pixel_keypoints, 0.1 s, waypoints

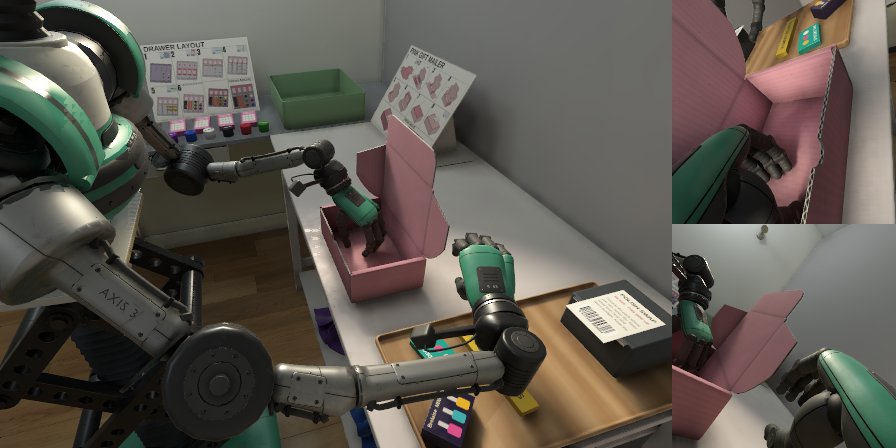R 211 73 656, 8 8 99, 2 -100 8, 34, tips 15 22 124, 21 71 125, 4 71 126, -13 71 121, -27 74 109. L 48 51 863, 3 81 59, -83 -31 47, 33, tips 16 -21 124, 21 -70 124, 4 -69 124, -12 -72 122, -28 -74 110. Base. Camera 1346, -3 -81 -59

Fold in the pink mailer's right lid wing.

R585517524580576494585528517t500500500i500501500r500500500l500500500 L520475515514537508527546517t500491499i500504500m500499500r500499500l500499500 B500501500
